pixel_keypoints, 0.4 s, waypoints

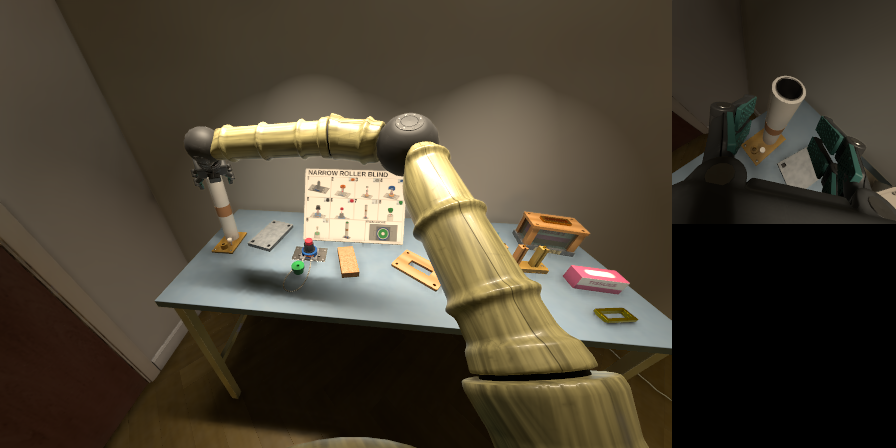R -415 -155 766, -38 18 91, 86 -28 42, 78. Head -11 34. Camera 609, 0 -83 -56

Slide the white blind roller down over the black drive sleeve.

R377424610365447594396438595
